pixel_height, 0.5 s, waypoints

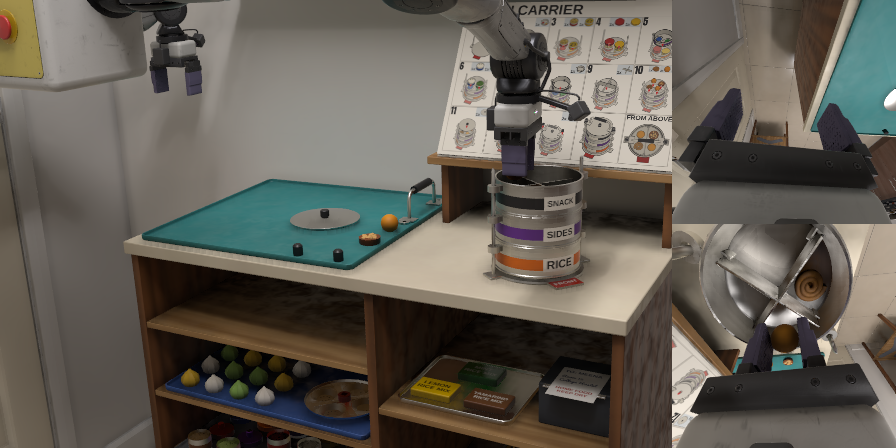R 273 358 1429, 0 100 0, -43 0 -90, 33. L -371 293 2042, 0 100 0, 80 0 -60, 94. Base. Camera 532, -2 29 96, 100 5 0

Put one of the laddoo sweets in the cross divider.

R517173158500500500497 L176087238 B500500500
